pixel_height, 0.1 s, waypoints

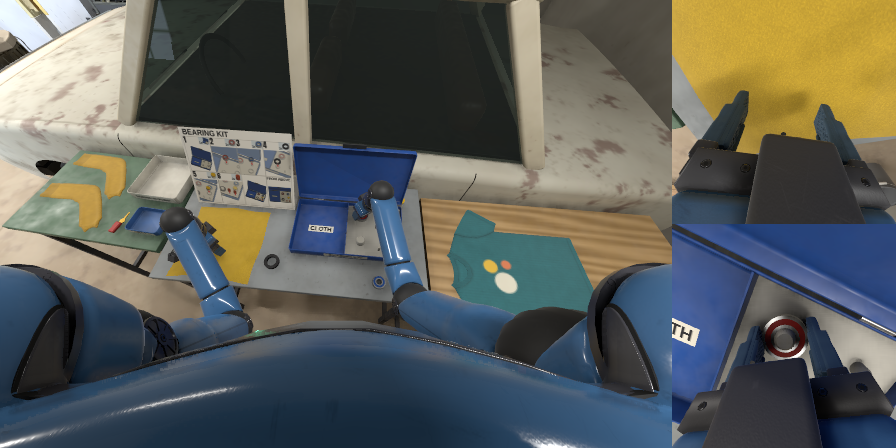R 102 752 482, -15 95 28, 87 0 49, 50. L -441 729 336, -10 98 15, 79 17 -59, 78. Base. Head 0 60. Camera 793, 0 87 50, 100 0 0

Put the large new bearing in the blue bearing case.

R360213038500500499514 L212243063 B500500500 E497500
